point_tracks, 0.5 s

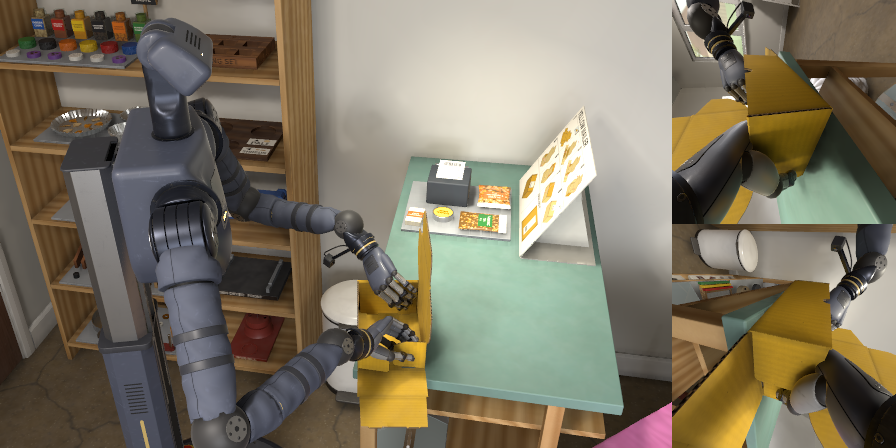R 153 281 1554, 84 46 30, 0 -54 84, 0, tips 11 39 124, 22 51 126, 4 51 123, -12 50 120, -28 50 110. L 162 179 1720, 75 57 32, 4 -53 85, 21, tips 15 -29 124, 21 -67 125, 4 -63 125, -12 -60 122, -28 -62 109. Base. Camera 1951, -2 -84 -54
0: (360.0, 330.9, 1.518)
1: (406.7, 357.3, 1.546)
2: (405.9, 350.8, 1.562)
3: (0.011, 0.039, 0.124)
4: (0.022, 0.051, 0.126)
5: (0.004, 0.051, 0.123)
6: (-0.012, 0.050, 0.120)
7: (-0.028, 0.050, 0.110)
10: (365.8, 270.3, 1.682)
11: (403.0, 293.0, 1.738)
12: (403.6, 303.7, 1.703)
13: (0.015, -0.029, 0.124)
14: (0.021, -0.067, 0.125)
15: (0.004, -0.063, 0.125)
16: (-0.012, -0.060, 0.122)
17: (-0.028, -0.062, 0.109)
base: (0.000, 0.000, 0.000)

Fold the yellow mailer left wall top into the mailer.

0: (360.4, 337.4, 1.525)
1: (407.2, 363.1, 1.552)
2: (406.3, 356.4, 1.569)
3: (0.020, 0.076, 0.103)
4: (0.018, 0.026, 0.114)
5: (0.005, 0.043, 0.120)
6: (-0.012, 0.048, 0.119)
7: (-0.026, 0.047, 0.109)
10: (368.2, 268.5, 1.686)
11: (405.1, 293.7, 1.734)
12: (405.5, 299.0, 1.717)
13: (0.019, -0.063, 0.110)
14: (0.020, -0.046, 0.118)
15: (0.005, -0.054, 0.121)
